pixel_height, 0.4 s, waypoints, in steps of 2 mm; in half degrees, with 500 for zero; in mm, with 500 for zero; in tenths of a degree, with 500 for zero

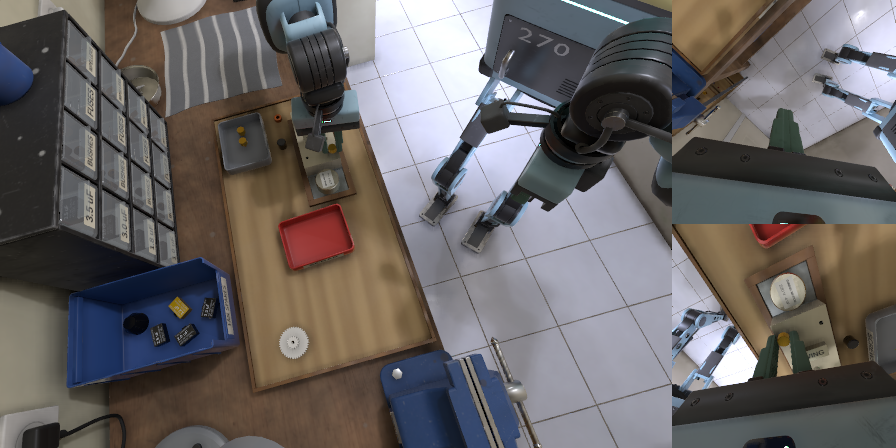R -62 569 378, 0 100 -1, -100 -1 -9, 17. L 220 447 202, 0 100 -1, 58 0 81, 0. Base. Camera 1532, -9 93 35, 100 9 0

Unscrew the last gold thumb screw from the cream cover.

R330145481499589499512 L522193543500500500501 B500500500
